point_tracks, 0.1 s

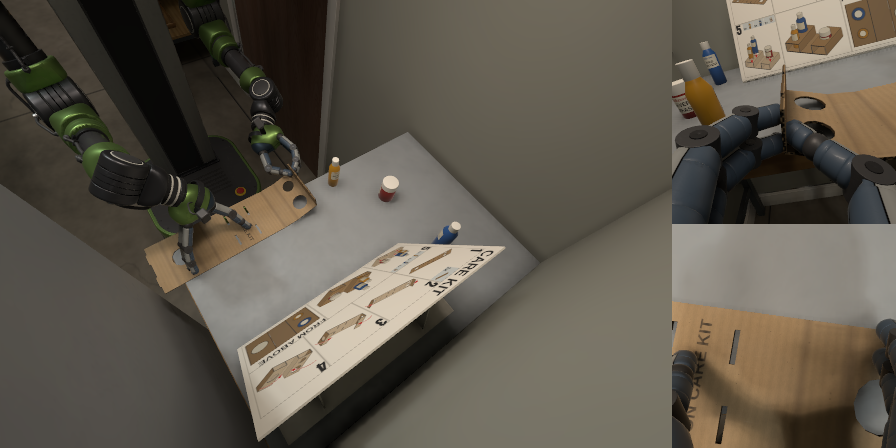R -259 45 711, 28 74 61, -66 60 -44, 126, tips 0 -75 146, 12 74 147, -12 74 147. L -112 -134 803, 59 76 -28, -79 61 -3, 0, tips 0 8 143, 12 -8 146, -12 -4 145. Base. Camera 687, 9 -47 -88
0: (188.7, 200.9, 0.638)
1: (244.5, 223.5, 0.743)
2: (190.3, 265.2, 0.679)
3: (0.000, -0.075, 0.146)
4: (0.012, 0.074, 0.147)
5: (-0.012, 0.074, 0.147)
10: (264.9, 137.0, 0.837)
11: (287.0, 171.9, 0.803)
12: (293.3, 167.1, 0.803)
13: (0.000, 0.008, 0.143)
14: (0.012, -0.008, 0.146)
15: (-0.012, -0.004, 0.145)
base: (0.000, 0.000, 0.000)

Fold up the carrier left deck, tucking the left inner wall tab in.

0: (189.4, 202.1, 0.644)
1: (242.9, 225.6, 0.747)
2: (192.5, 264.3, 0.687)
3: (0.000, -0.072, 0.146)
5: (-0.012, 0.069, 0.148)
10: (261.7, 136.6, 0.828)
11: (284.8, 172.2, 0.797)
12: (290.3, 166.6, 0.792)
13: (0.000, -0.019, 0.127)
14: (0.012, 0.017, 0.132)
15: (-0.012, 0.015, 0.133)
